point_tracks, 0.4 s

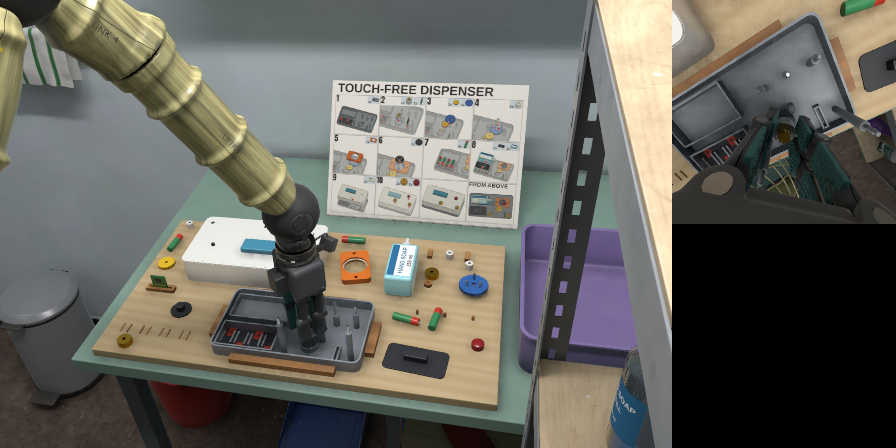R -50 166 1106, 8 80 60, 52 48 -71, 25. Base. Camera 866, -8 -80 -59
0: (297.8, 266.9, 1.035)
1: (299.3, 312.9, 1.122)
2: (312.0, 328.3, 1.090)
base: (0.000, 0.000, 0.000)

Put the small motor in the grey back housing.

0: (298.1, 272.6, 1.042)
1: (301.3, 319.6, 1.126)
2: (310.8, 331.1, 1.102)
